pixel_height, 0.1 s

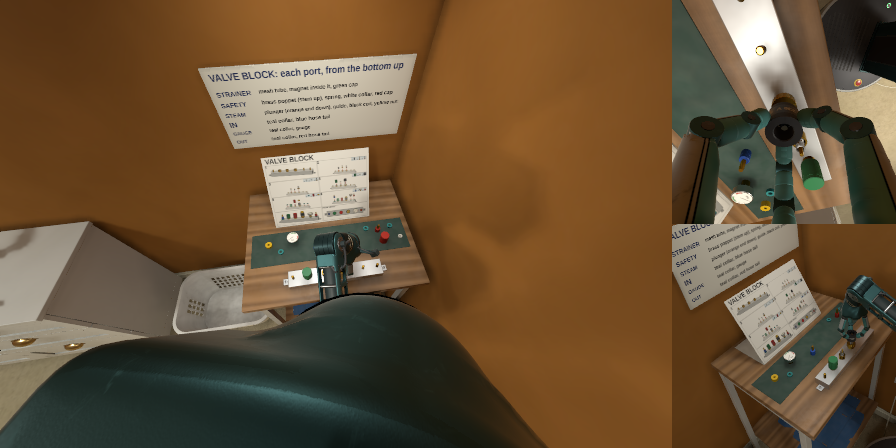R 29 738 314, 0 100 -1, -67 -1 -74, 31, tips 0 -24 152, 20 12 152, -20 12 152. Base. Head 20 57. Camera 844, 0 84 54, 100 0 0

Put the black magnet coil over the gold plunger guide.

R343263100500500500485t500510496i486496494m513494494 B500500500
